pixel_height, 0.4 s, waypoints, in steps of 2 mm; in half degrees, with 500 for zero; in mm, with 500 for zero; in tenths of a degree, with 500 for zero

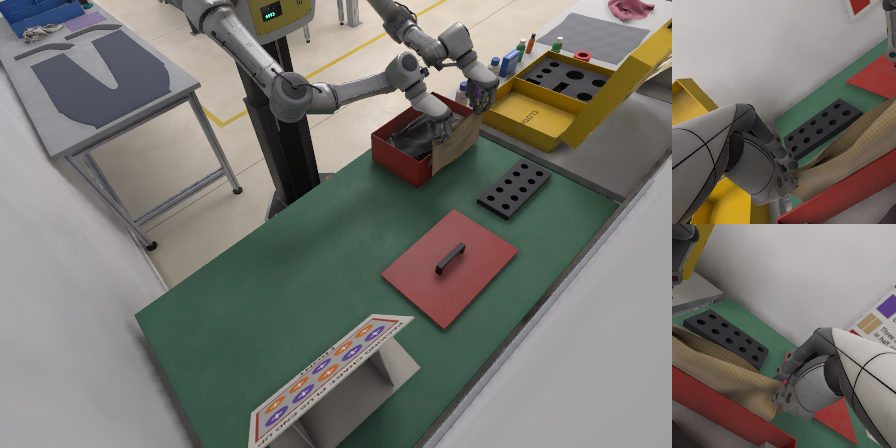R 239 728 863, 13 98 -16, 64 -20 -74, 0, tips 17 43 133, 26 59 135, 6 59 135, -11 46 60. L 391 729 984, 13 98 -15, -65 20 73, 0, tips 16 -32 134, 24 -48 134, 6 -49 134, -11 -47 61. Base. Camera 1727, -9 79 61, 99 11 0

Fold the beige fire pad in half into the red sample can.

R427133496500500500500t501511496i498493497m500495498r500500500 L467106495500500500500t501487496i499504499m500505497r500500500 B500500500
